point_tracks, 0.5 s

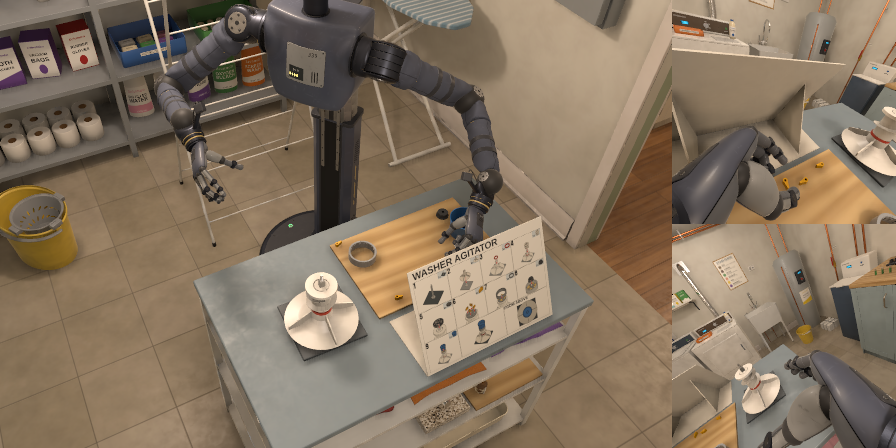R -286 -118 1689, 83 53 17, -30 70 -65, 96, tips 15 -12 123, 21 106 124, 4 106 125, -13 107 122, -28 104 102. L 307 64 1749, -72 58 37, -24 -72 66, 20, tips 15 -22 124, 15 -71 125, 6 -43 74, -10 -40 66, -21 -39 59. Base. Camera 1455, 2 -68 -73
0: (190.8, 155.3, 1.668)
1: (238.1, 165.8, 1.727)
2: (220.4, 193.7, 1.651)
3: (0.015, -0.012, 0.123)
4: (0.021, 0.106, 0.124)
5: (0.004, 0.106, 0.125)
6: (-0.013, 0.107, 0.122)
7: (-0.028, 0.104, 0.102)
10: (479.2, 220.8, 1.704)
11: (442.1, 240.6, 1.762)
12: (447.1, 251.1, 1.736)
13: (0.015, -0.022, 0.124)
14: (0.015, -0.071, 0.125)
15: (0.006, -0.043, 0.074)
16: (-0.010, -0.040, 0.066)
17: (-0.021, -0.039, 0.059)
base: (0.000, 0.000, 0.000)

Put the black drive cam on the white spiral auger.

0: (190.7, 155.4, 1.668)
1: (238.1, 165.9, 1.726)
2: (220.3, 193.8, 1.651)
10: (516.4, 215.0, 1.778)
11: (478.7, 233.2, 1.834)
12: (484.2, 243.6, 1.806)
13: (0.014, -0.021, 0.124)
14: (0.015, -0.072, 0.125)
17: (-0.021, -0.039, 0.060)
